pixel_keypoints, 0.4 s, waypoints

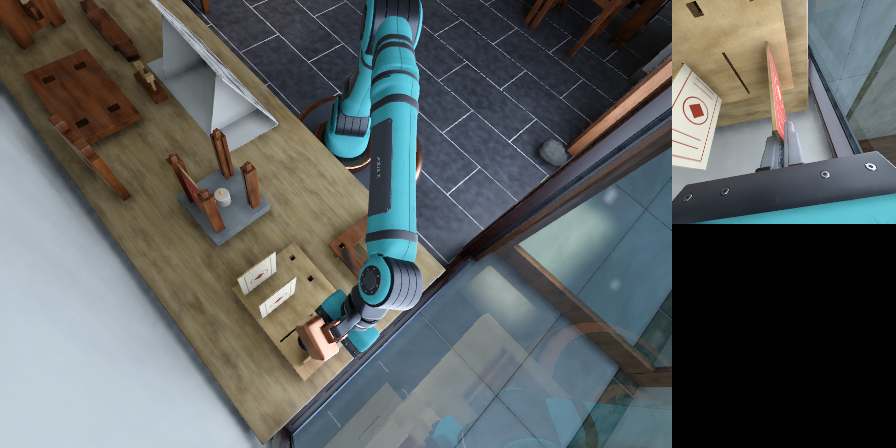R -31 243 730, -54 65 53, 66 72 -22, 3. Camera 919, 12 -41 -90

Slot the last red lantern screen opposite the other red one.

R519632467481676469487686471
